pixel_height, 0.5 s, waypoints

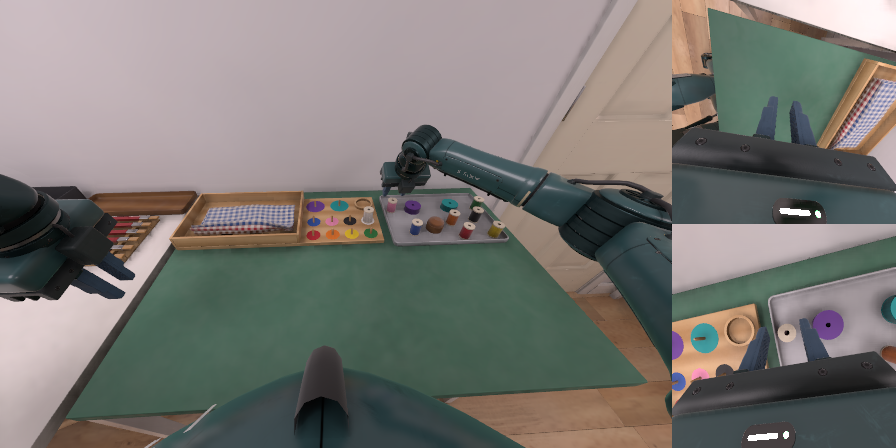R 170 363 552, -2 86 50, 100 -1 5, 42. L -324 286 190, -1 99 15, -4 -15 99, 18. Base. Camera 438, 0 66 75, 100 0 0

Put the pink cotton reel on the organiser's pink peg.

R391202034 B500500500
